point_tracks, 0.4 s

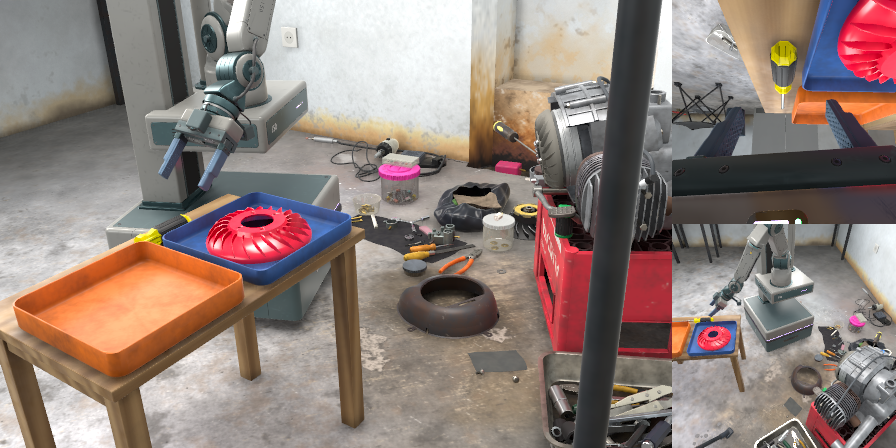R -267 -84 1261, -40 88 -24, 84 25 -48, 85. Base. Camera 952, -6 -91 -42
0: (214.2, 118.3, 1.291)
1: (162.7, 169.4, 1.287)
2: (206.5, 182.3, 1.236)
base: (0.000, 0.000, 0.000)

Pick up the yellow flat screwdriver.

0: (212.6, 140.1, 1.299)
1: (166.3, 193.5, 1.301)
2: (202.1, 203.7, 1.247)
